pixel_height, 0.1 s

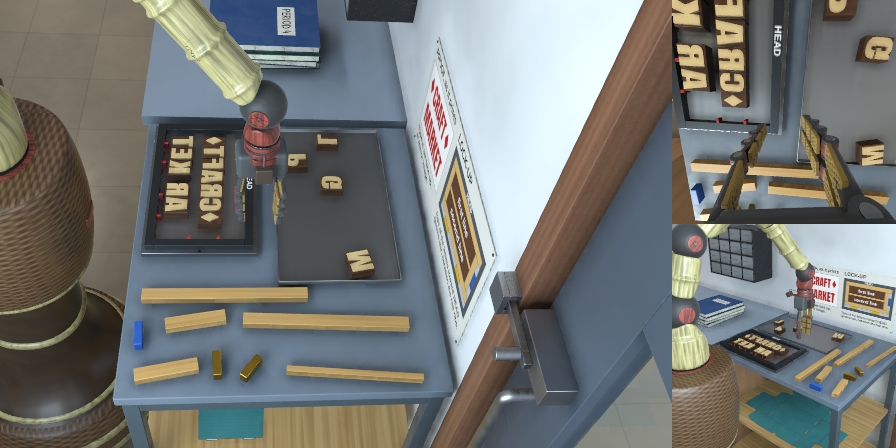R -51 1102 939, -1 100 0, 99 1 17, 57. Base. Camera 1197, 7 77 64, 100 -9 0

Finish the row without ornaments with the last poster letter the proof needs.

R289219096499495498500 B500500500
